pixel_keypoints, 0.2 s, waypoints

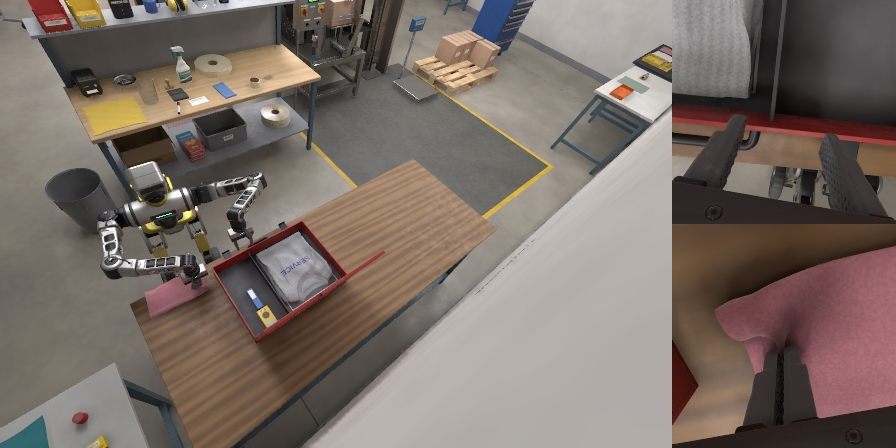R -681 293 1539, -13 59 80, -82 39 -42, 3. L -458 106 1553, 0 72 70, -84 37 -39, 60. Base. Camera 1512, 13 -59 -80

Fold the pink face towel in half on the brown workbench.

R356570497363586496362587499 L403505500 B500500500
